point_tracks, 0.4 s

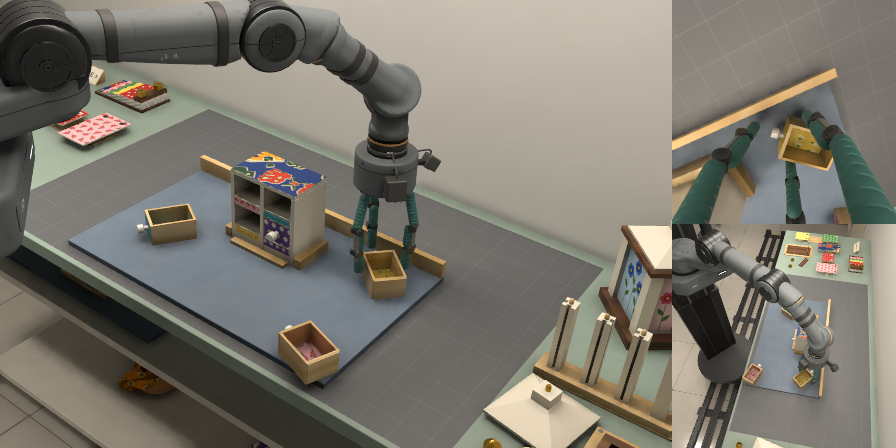R 72 53 1435, -4 85 52, 95 19 -24, 76. Base. Camera 864, 5 -84 -54
0: (382.5, 192.6, 1.372)
1: (350.2, 248.8, 1.446)
2: (405.2, 260.5, 1.423)
base: (0.000, 0.000, 0.000)

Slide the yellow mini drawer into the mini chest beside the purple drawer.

0: (382.4, 193.0, 1.373)
1: (354.8, 250.1, 1.446)
2: (400.6, 259.7, 1.427)
